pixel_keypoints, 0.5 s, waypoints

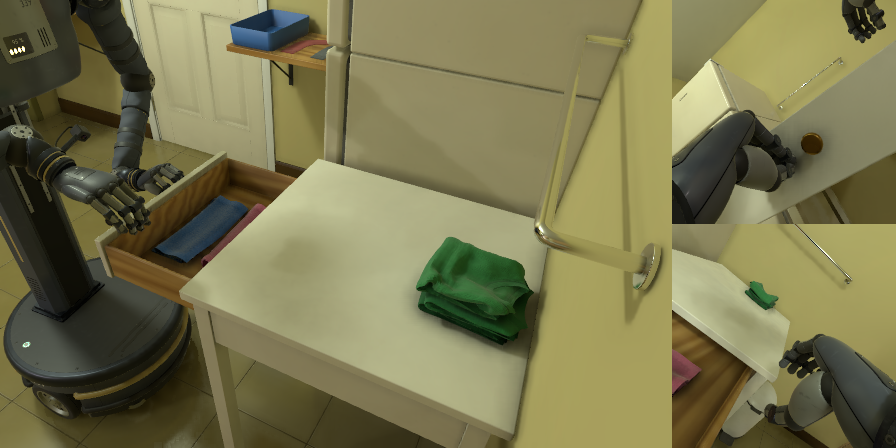R -379 -1 856, 38 81 44, 86 -14 -49, 51, tips 15 14 125, 21 80 125, 4 80 125, -13 80 122, -28 83 110. L -411 -73 1215, 82 57 -8, -37 63 69, 0, tips 13 -38 124, 21 -46 124, 4 -48 124, -12 -51 122, -27 -53 110. Base. Camera 1422, 4 -79 -61

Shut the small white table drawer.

R256415500285503499308496502t500501500i500499500m500499500r500500500l500500500 L318425491355467491356459491t501496498i501495501m500499501r500500500l500500500 B500500500
